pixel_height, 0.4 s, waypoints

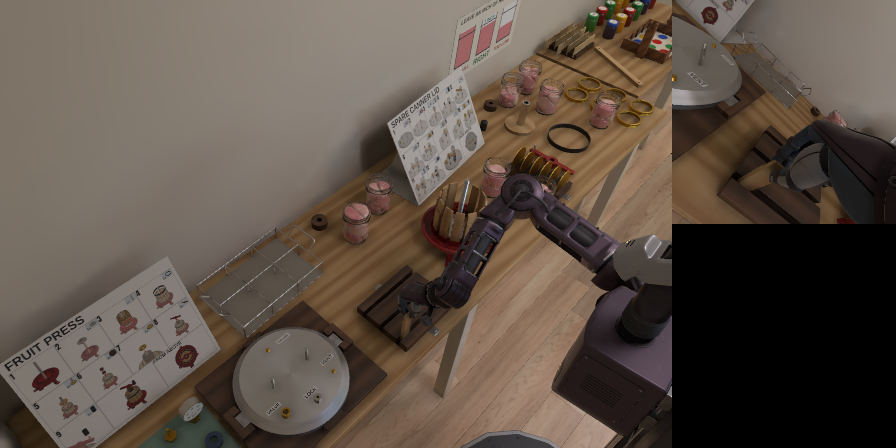R 183 1203 799, 0 100 0, -70 0 71, 4, tips 13 30 105, 20 47 106, 5 48 106, -8 34 55, -18 33 49. Base. Camera 1331, 0 74 68, 100 0 0

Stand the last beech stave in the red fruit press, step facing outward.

R411288190500507500496t500507497i499499498m500498498r500500497l501500498 B500500500
